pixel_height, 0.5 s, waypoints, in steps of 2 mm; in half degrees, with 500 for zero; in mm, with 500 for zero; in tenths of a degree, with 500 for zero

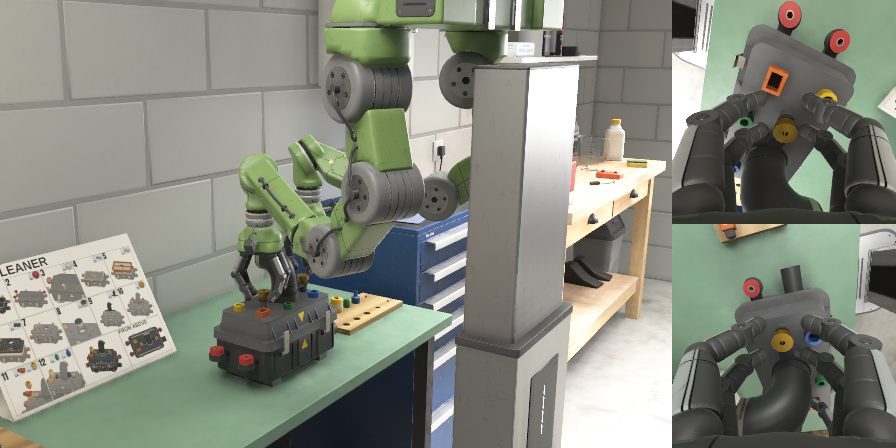R -62 491 1697, 0 100 0, 71 0 -70, 33, tips 18 -24 146, 18 24 147, -18 25 146, -18 -24 146. L -154 513 1554, 1 100 0, -98 1 21, 33, tips 18 25 146, 18 -24 147, -18 -24 147, -18 24 147. Base. Camera 1480, 0 23 97, 100 -1 0

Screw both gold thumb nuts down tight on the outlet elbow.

R307264494500500500501i500502500m500500500r500500500 L261292483500500500501t500501500i500500500m500499500r500500500 B500500500
